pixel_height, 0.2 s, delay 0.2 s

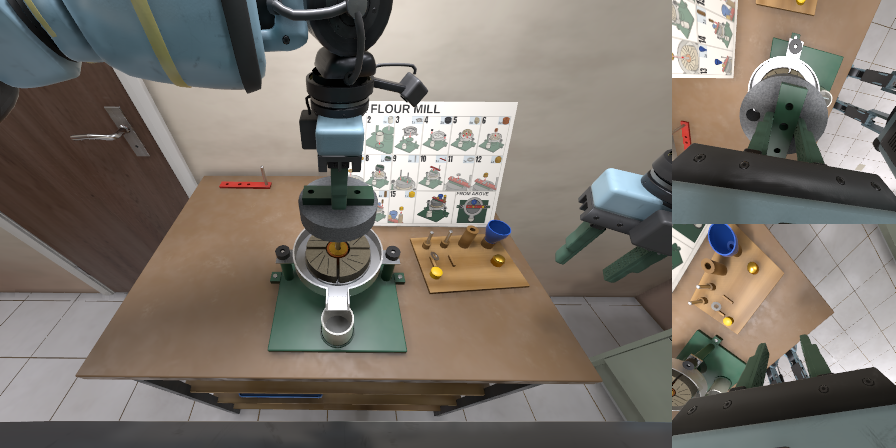R 344 275 185, 1 100 0, 85 -1 -53, 44. L 4 227 276, 0 100 0, -1 0 -100, 30. Base. Head 0 47. Camera 477, 0 73 68, 100 0 0

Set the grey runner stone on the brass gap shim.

R588262202 L338195243500500500492 B500500500 E500499
